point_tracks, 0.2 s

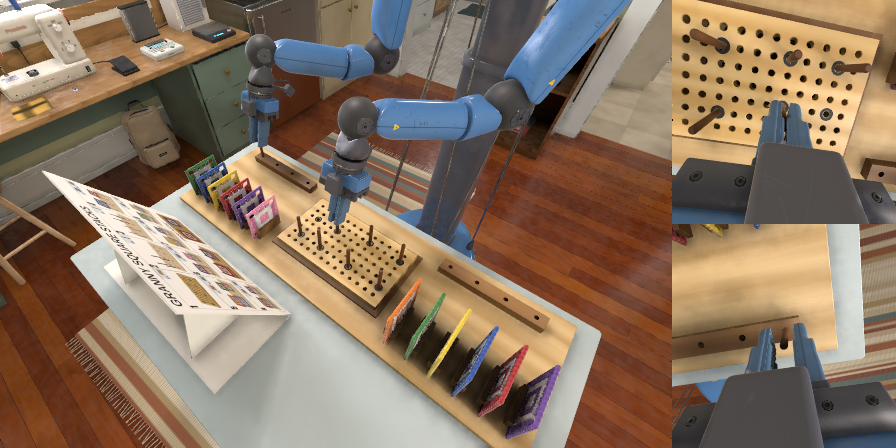R -216 -234 911, -17 79 59, -76 -49 42, 22. L 2 -16 725, -17 79 59, -77 -48 42, 7. Base. Camera 634, -2 -64 -77
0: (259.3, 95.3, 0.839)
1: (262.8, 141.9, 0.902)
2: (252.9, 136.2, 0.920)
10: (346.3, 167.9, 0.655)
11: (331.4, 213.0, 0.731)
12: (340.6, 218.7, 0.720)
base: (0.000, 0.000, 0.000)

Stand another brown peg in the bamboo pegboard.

0: (260.9, 100.6, 0.851)
1: (264.2, 146.2, 0.914)
2: (254.4, 140.6, 0.931)
10: (346.3, 171.6, 0.663)
11: (332.7, 216.5, 0.738)
12: (339.5, 220.8, 0.730)
